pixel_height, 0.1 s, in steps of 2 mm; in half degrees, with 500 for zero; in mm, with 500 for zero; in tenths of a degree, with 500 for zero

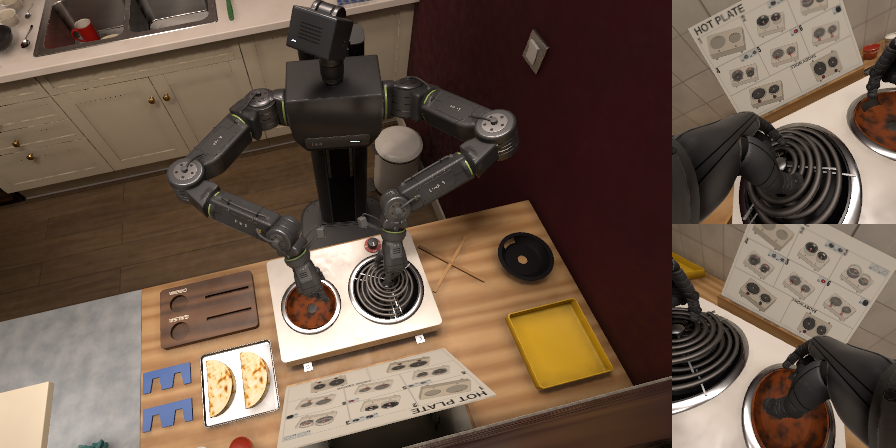R -90 1026 397, 29 95 10, 21 3 -98, 30, tips 13 12 105, 13 72 105, 5 37 62, -8 34 55, -18 33 50. L 61 1025 435, -30 95 -6, -29 -3 96, 27, tips 12 -14 104, 13 -69 105, 6 -37 62, -9 -34 55, -18 -33 50. Base. Camera 2030, -5 87 50, 100 6 0

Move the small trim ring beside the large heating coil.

R299291503502498506486t500509500i500488500m500500500l501500500 L363275504503505497490t500497500i500512500m499500499r500500500l500500500 B500500500
